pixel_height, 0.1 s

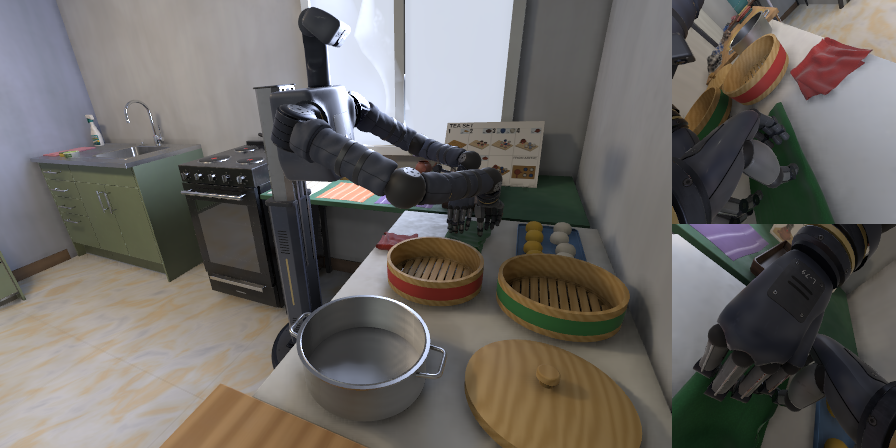R 436 493 1017, 0 100 0, 49 0 87, 40, tips 15 20 124, 21 74 125, 4 75 125, -13 75 122, -28 77 109. L 359 491 1050, 0 100 0, 50 0 87, 40, tips 14 -19 124, 21 -74 125, 4 -74 125, -13 -74 122, -28 -77 109. Base. Camera 521, -3 39 92, 100 8 0

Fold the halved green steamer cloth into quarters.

R481229025500501500500t500500500i500500500m500500500r500499500l500500500 L454226026500500500499t500500500i500500500m500500500r500501500l500500500
